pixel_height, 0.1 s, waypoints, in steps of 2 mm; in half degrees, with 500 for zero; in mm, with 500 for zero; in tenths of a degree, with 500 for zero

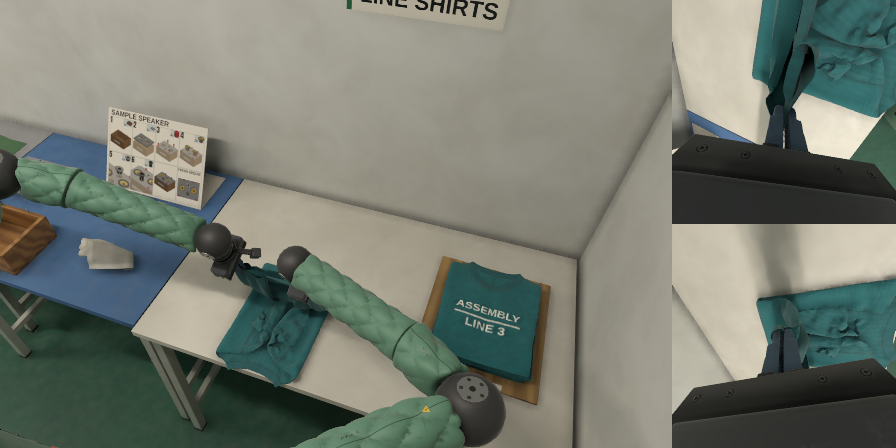R -70 1084 811, 12 93 35, -32 37 -87, 3. L -272 1083 885, 12 93 35, -32 37 -87, 5. Base. Camera 2059, 0 72 70, 100 0 0

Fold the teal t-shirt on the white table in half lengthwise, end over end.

R306307470506500498497 L234285470502500498499 B499500500
